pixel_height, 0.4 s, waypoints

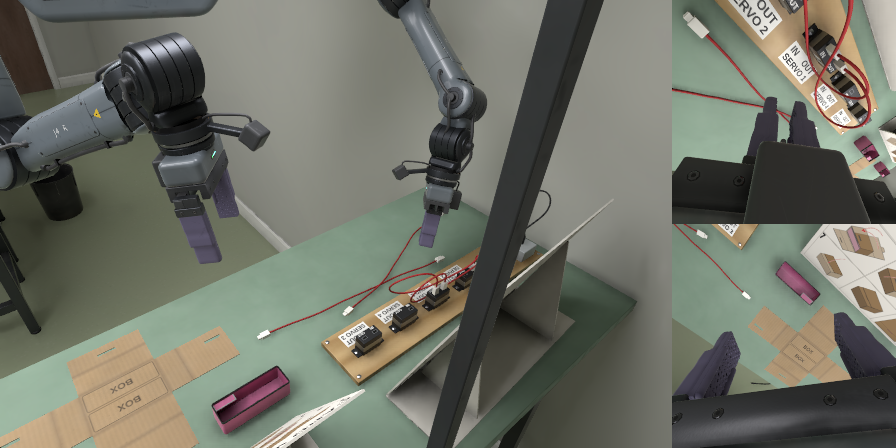R -150 369 480, 16 99 -5, -3 -5 -100, 94. L 204 596 752, -16 93 -33, -17 -36 -92, 16. Base. Camera 708, 1 60 80, 100 -2 0

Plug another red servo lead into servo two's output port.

R217229338500500500500 L403245104500467542500
